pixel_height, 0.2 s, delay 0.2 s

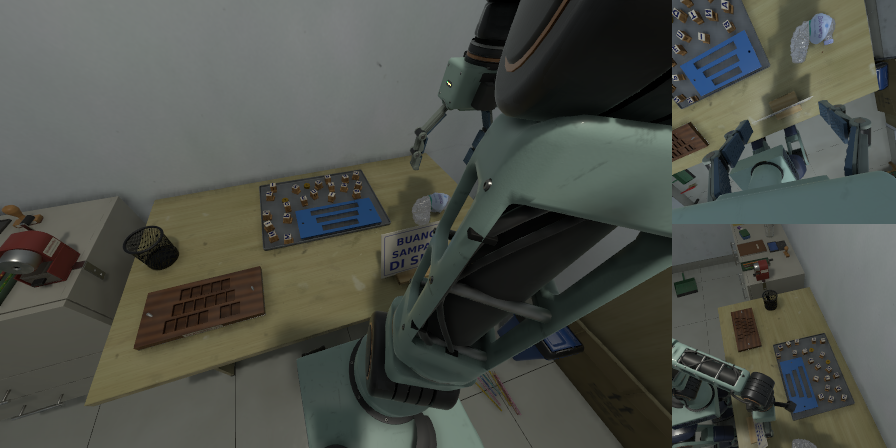R 234 282 424, -1 100 1, 99 1 11, 112. Base. Camera 603, 0 76 65, 100 0 0

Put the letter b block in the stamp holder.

R399163279503580504438
